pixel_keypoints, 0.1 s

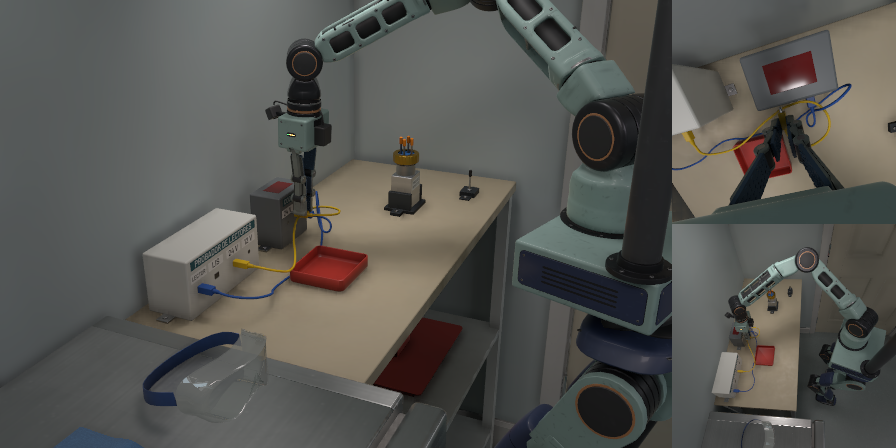R -64 -40 1499, -3 91 41, 45 -35 82, 11. Base. Camera 652, -2 -92 -40

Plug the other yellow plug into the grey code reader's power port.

R466392506464482509468477503 B500500500
